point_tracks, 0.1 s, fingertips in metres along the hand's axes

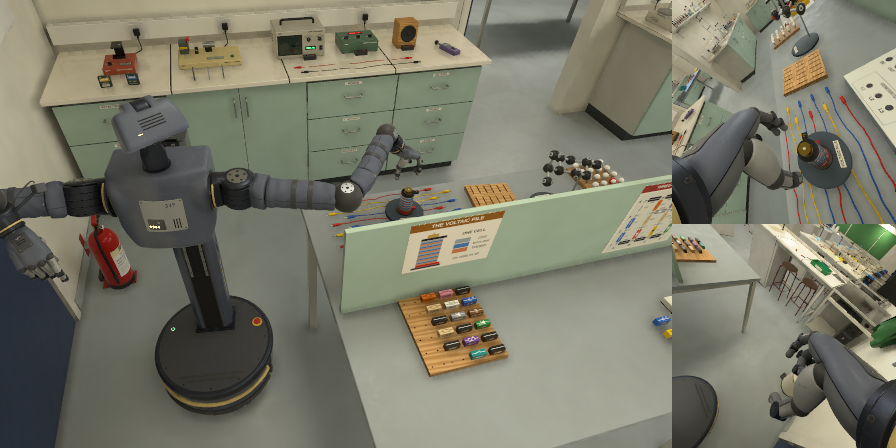R -684 114 1110, 12 61 79, 67 54 -52, 40, tips 15 9 116, 15 85 117, 7 43 74, -10 40 66, -22 39 59. L 268 -189 1683, -3 71 70, -89 30 -34, 70, tips 15 -4 124, 24 -89 126, 6 -89 125, -10 -41 66, -21 -39 59. Base. Camera 1238, 3 -71 -70
0: (27.9, 241.1, 1.015)
1: (55.6, 261.8, 1.125)
2: (64.1, 276.1, 1.094)
3 thumb: (0.015, 0.009, 0.116)
4 index: (0.015, 0.085, 0.117)
5 middle: (0.007, 0.043, 0.074)
6 ring: (-0.010, 0.040, 0.066)
7 little: (-0.022, 0.039, 0.059)
10: (410.8, 146.5, 1.599)
11: (396.1, 176.1, 1.668)
12: (416.1, 169.8, 1.698)
13 thumb: (0.015, -0.004, 0.124)
14 index: (0.024, -0.089, 0.126)
15 middle: (0.006, -0.089, 0.125)
16 ring: (-0.010, -0.041, 0.066)
17 little: (-0.021, -0.039, 0.059)
base: (0.000, 0.000, 0.000)

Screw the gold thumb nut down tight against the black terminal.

0: (27.8, 241.2, 1.015)
1: (55.5, 261.9, 1.125)
2: (64.0, 276.2, 1.094)
5 middle: (0.007, 0.044, 0.073)
6 ring: (-0.010, 0.041, 0.066)
10: (407.2, 136.0, 1.561)
11: (392.2, 166.8, 1.630)
12: (412.8, 160.6, 1.660)
14 index: (0.023, -0.090, 0.126)
15 middle: (0.006, -0.090, 0.125)
17 little: (-0.021, -0.039, 0.060)
